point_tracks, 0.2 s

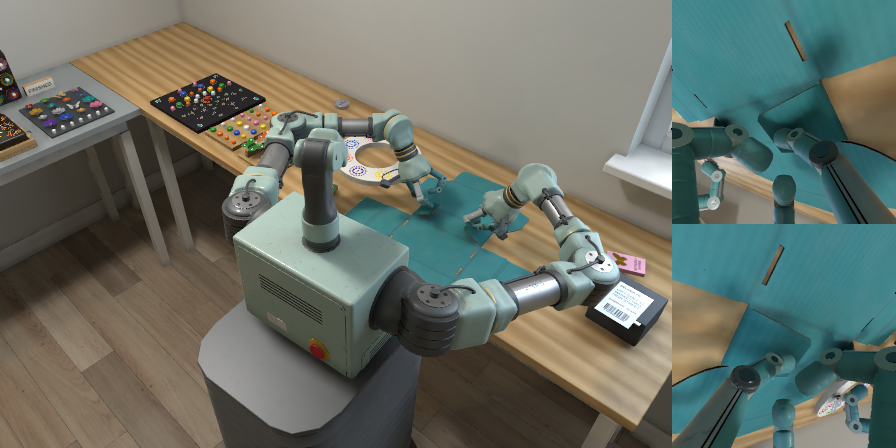R 369 2 1483, -39 43 81, -68 -73 6, 12, tips 0 3 145, 17 10 108, -17 9 108. L 258 -54 1550, 43 84 32, -65 5 76, 11, tips 0 -2 146, 16 -10 108, -16 -9 108. Base. Camera 1032, -3 -75 -66
0: (503.7, 203.1, 1.385)
1: (478.9, 228.3, 1.482)
2: (470.6, 219.4, 1.484)
3: (0.000, 0.003, 0.145)
4: (0.017, 0.010, 0.108)
5: (-0.017, 0.009, 0.108)
10: (411.5, 165.3, 1.512)
11: (424.2, 203.9, 1.562)
12: (432.9, 203.0, 1.538)
13: (0.000, -0.002, 0.146)
14: (0.016, -0.010, 0.108)
15: (-0.016, -0.009, 0.108)
base: (0.000, 0.000, 0.000)

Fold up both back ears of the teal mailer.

0: (501.5, 209.0, 1.399)
1: (475.4, 231.9, 1.496)
2: (467.5, 222.9, 1.497)
3: (0.000, -0.004, 0.148)
4: (0.017, 0.009, 0.109)
10: (411.2, 171.4, 1.524)
11: (425.7, 209.5, 1.570)
12: (434.3, 208.1, 1.545)
13: (0.000, 0.004, 0.149)
14: (0.016, -0.009, 0.109)
15: (-0.017, -0.009, 0.108)
